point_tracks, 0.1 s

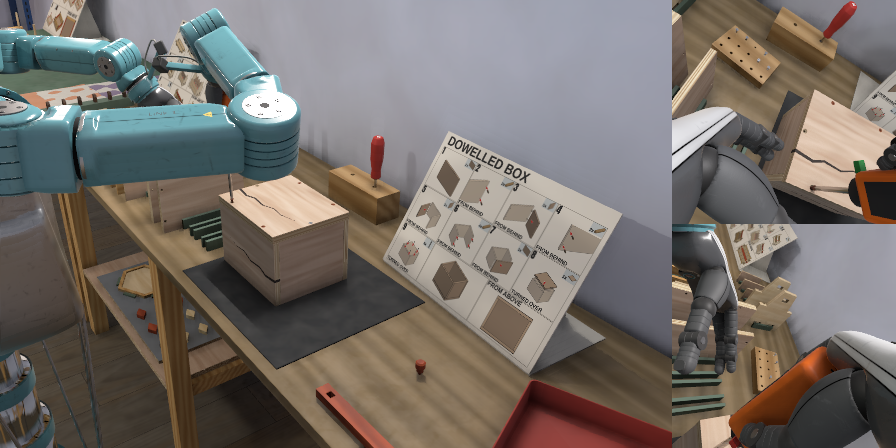R -202 -180 1229, -2 86 51, 16 -50 85, 33, tips 27 21 124, 20 72 125, 4 68 123. L -271 -157 1294, 54 73 -42, -34 -27 -90, 96, tips 15 12 123, 21 -106 124, 4 -106 125. Base. Camera 739, 1 -88 -48
0: (221.5, 62.4, 1.168)
1: (221.5, 131.6, 1.206)
2: (230.2, 120.8, 1.251)
3: (0.027, 0.021, 0.124)
4: (0.020, 0.072, 0.125)
5: (0.004, 0.068, 0.123)
10: (169.8, 102.5, 1.344)
11: (179.8, 131.2, 1.241)
12: (211.4, 153.5, 1.346)
13: (0.015, 0.012, 0.123)
14: (0.021, -0.106, 0.124)
15: (0.004, -0.106, 0.125)
base: (0.000, 0.000, 0.000)

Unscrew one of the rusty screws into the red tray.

0: (223.3, 73.0, 1.177)
1: (224.1, 139.8, 1.221)
2: (230.1, 132.2, 1.253)
3: (0.020, 0.058, 0.111)
4: (0.020, 0.047, 0.117)
5: (0.005, 0.061, 0.121)
10: (170.8, 102.7, 1.346)
11: (180.9, 131.4, 1.243)
12: (212.3, 153.7, 1.348)
13: (0.016, 0.012, 0.124)
15: (0.004, -0.107, 0.125)
